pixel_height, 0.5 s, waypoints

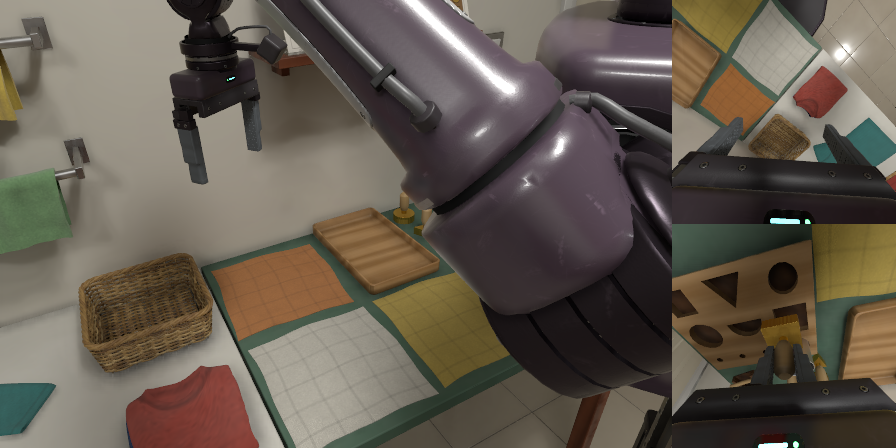R 332 540 921, -11 94 32, -94 0 -34, 24. L -156 243 602, 0 100 0, -45 0 -89, 110. Base. Camera 648, -2 51 86, 100 4 0

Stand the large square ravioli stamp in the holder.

R485226089500500500476 L227156406 B500500500
